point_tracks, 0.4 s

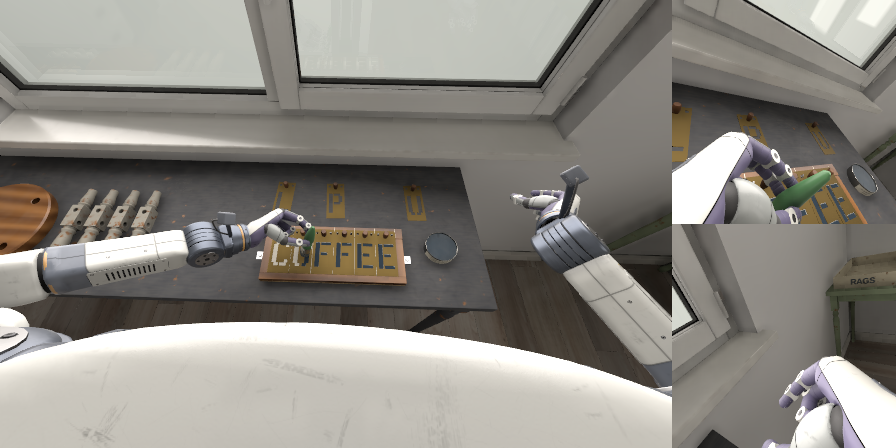R 431 -64 594, -15 -33 93, 98 -17 10, 21, tips 15 22 124, 15 72 125, 6 43 74, -10 40 66, -22 39 60. L -70 30 628, 88 40 27, -18 79 -59, 14, tips 14 -31 124, 23 -60 126, 5 -61 125, -10 -43 56, -22 -42 51. Base. Head 4 60. Camera 1439, 0 -50 -87
0: (579.6, 209.9, 0.482)
1: (517.4, 196.1, 0.592)
2: (533.9, 193.2, 0.595)
3: (0.015, 0.022, 0.124)
4: (0.015, 0.072, 0.125)
5: (0.006, 0.043, 0.074)
6: (-0.010, 0.040, 0.066)
7: (-0.022, 0.039, 0.060)
10: (257.7, 215.1, 0.597)
11: (303.8, 241.5, 0.618)
12: (307.3, 229.8, 0.639)
13: (0.014, -0.031, 0.124)
14: (0.023, -0.060, 0.126)
15: (0.005, -0.061, 0.125)
16: (-0.010, -0.043, 0.056)
17: (-0.022, -0.042, 0.051)
base: (0.000, 0.000, 0.000)
head: (0.071, 1.048)

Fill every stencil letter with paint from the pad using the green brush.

0: (579.5, 209.8, 0.482)
1: (517.4, 196.0, 0.592)
2: (533.8, 193.1, 0.596)
3: (0.015, 0.021, 0.124)
4: (0.015, 0.073, 0.125)
5: (0.006, 0.043, 0.075)
7: (-0.021, 0.039, 0.059)
10: (259.5, 212.8, 0.608)
11: (305.4, 236.5, 0.634)
12: (307.4, 229.7, 0.646)
13: (0.016, -0.052, 0.117)
14: (0.022, -0.049, 0.122)
15: (0.006, -0.053, 0.121)
17: (-0.021, -0.041, 0.052)
